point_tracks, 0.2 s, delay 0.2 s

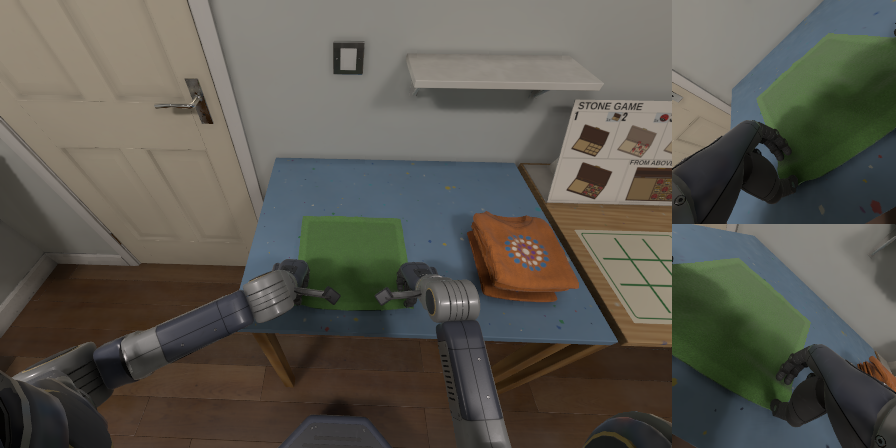R 168 170 699, -1 64 77, -2 -77 64, 27, tips 14 25 124, 23 66 125, 6 68 125, -10 40 66, -21 39 59. L -87 164 703, 0 64 77, -9 76 -64, 29, tips 15 -24 124, 24 -68 125, 6 -67 125, -10 -40 66, -21 -40 59. Base. Camera 1460, 0 -64 -76
0: (415.1, 267.1, 0.606)
1: (406.0, 302.1, 0.684)
2: (402.6, 284.1, 0.714)
3: (0.014, 0.025, 0.124)
4: (0.023, 0.066, 0.125)
5: (0.006, 0.068, 0.125)
6: (-0.010, 0.040, 0.066)
7: (-0.021, 0.039, 0.059)
10: (294.3, 264.2, 0.611)
11: (297.7, 299.7, 0.688)
12: (301.0, 281.4, 0.719)
13: (0.015, -0.024, 0.124)
14: (0.024, -0.068, 0.125)
15: (0.006, -0.067, 0.125)
16: (-0.010, -0.040, 0.066)
17: (-0.021, -0.040, 0.059)
base: (0.000, 0.000, 0.000)

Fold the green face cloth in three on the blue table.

0: (414.0, 265.5, 0.614)
1: (404.7, 298.3, 0.694)
2: (402.1, 284.7, 0.718)
3: (0.015, 0.030, 0.124)
4: (0.023, 0.061, 0.125)
5: (0.006, 0.061, 0.125)
10: (295.3, 262.8, 0.619)
11: (298.9, 296.0, 0.698)
12: (301.3, 282.3, 0.722)
13: (0.015, -0.030, 0.124)
14: (0.024, -0.061, 0.125)
15: (0.006, -0.060, 0.125)
16: (-0.010, -0.041, 0.065)
17: (-0.022, -0.040, 0.059)
